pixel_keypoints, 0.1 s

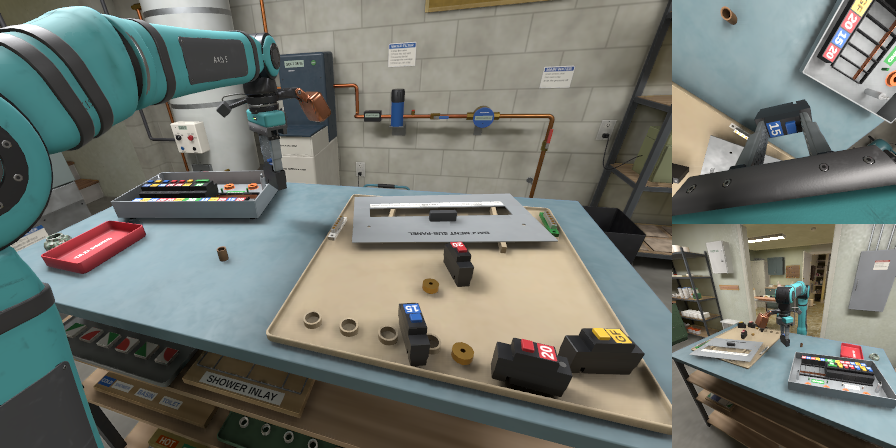R -152 -148 738, 6 87 49, -56 -37 74, 44. Base. Camera 1268, -6 -87 -49

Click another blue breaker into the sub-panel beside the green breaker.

R407328547418407546414398540 B500500500
